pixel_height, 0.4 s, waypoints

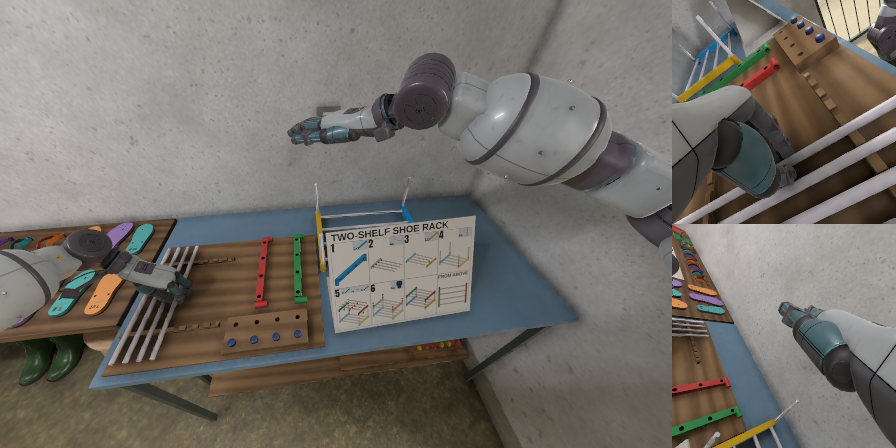R -12 281 494, -23 96 17, -76 -28 59, 35, tips 73 128 92, 37 177 119, 6 190 126. L -500 660 363, 0 100 0, -99 1 -13, 7, tips 21 -45 153, 30 -72 154, 6 -73 154. Base. Head -7 43. Camera 690, 0 69 73, 100 0 0

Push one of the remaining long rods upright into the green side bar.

R330166409500500500499t499501500i500500500m500500500 L157279129550505502493t502485495i500511496m500505498 B500500500
